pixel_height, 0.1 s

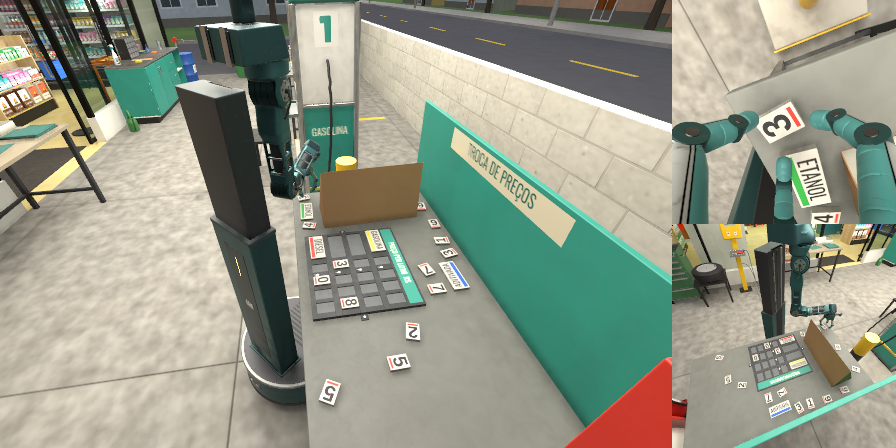R -173 776 1308, 0 100 0, 75 0 -66, 59, tips 0 -38 152, 33 19 153, -33 19 152. Base. Camera 819, -1 60 80, 100 2 0

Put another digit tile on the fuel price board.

R303193022500499500499t500500500i500500500m499500500 B500500500
